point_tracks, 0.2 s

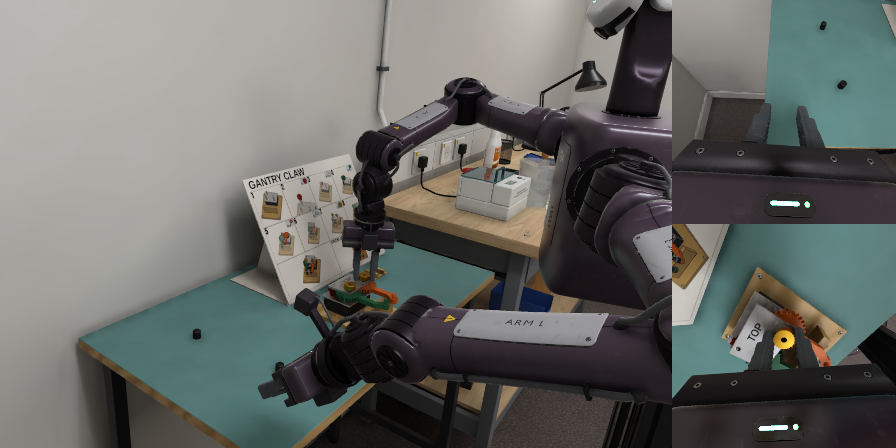R 63 113 1201, -6 94 35, 100 4 7, 25. L -85 231 777, -63 40 66, 63 -23 74, 32. Base. Camera 604, 6 -94 -35
0: (367.9, 223.3, 1.160)
1: (353.3, 273.1, 1.200)
2: (373.3, 273.8, 1.203)
10: (328.2, 363.2, 0.698)
11: (288.8, 374.5, 0.796)
12: (263.5, 390.7, 0.758)
base: (0.000, 0.000, 0.000)

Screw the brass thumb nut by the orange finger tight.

0: (368.0, 223.4, 1.160)
1: (356.8, 271.8, 1.208)
2: (370.4, 275.3, 1.196)
10: (328.1, 362.9, 0.698)
11: (288.7, 374.2, 0.796)
12: (263.4, 390.4, 0.758)
